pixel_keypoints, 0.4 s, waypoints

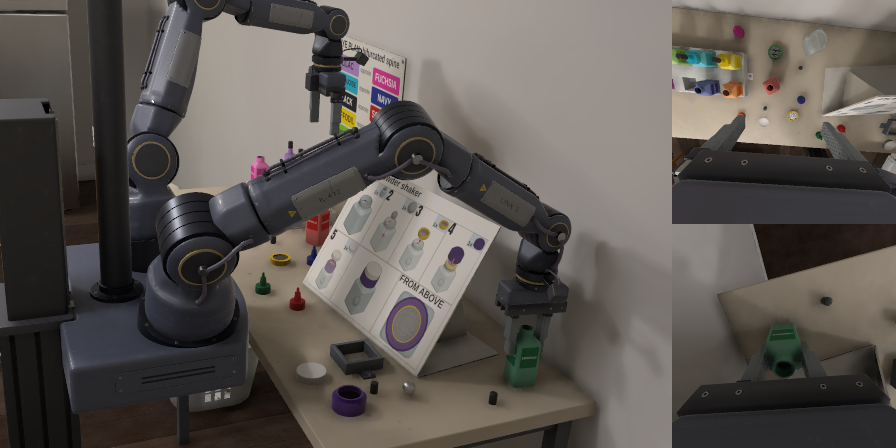R 327 213 1378, -6 93 35, -97 3 -25, 43. L -27 -229 1798, -6 93 36, 39 35 -85, 110. Base. Camera 1582, 6 -93 -36

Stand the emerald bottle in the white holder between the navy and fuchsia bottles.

R706469464711567465680570465 L490270500498359500477339500 B500500500
